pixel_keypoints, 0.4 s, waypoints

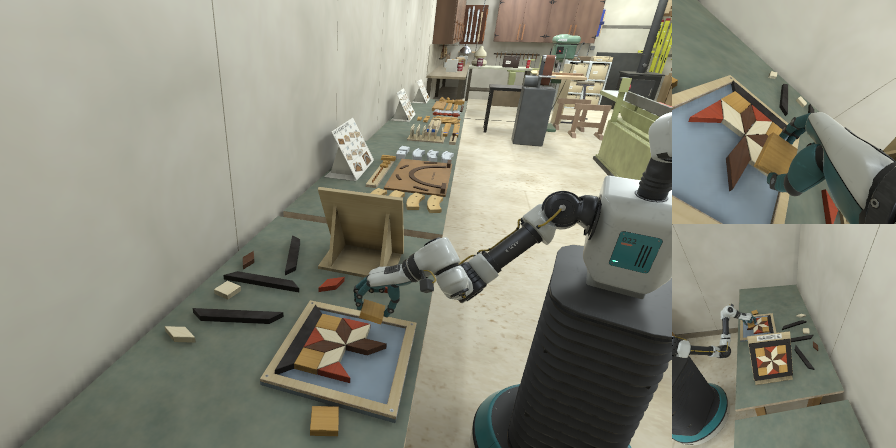R 96 214 1017, -22 85 47, -95 -30 10, 53, tips 16 13 124, 23 80 125, 6 80 125, -10 43 56, -22 42 51. Base. Camera 745, 1 -90 -43

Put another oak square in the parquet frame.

R559588520556647519535635521t500515498i499491499m500493499r500500500l500500500 B500500500
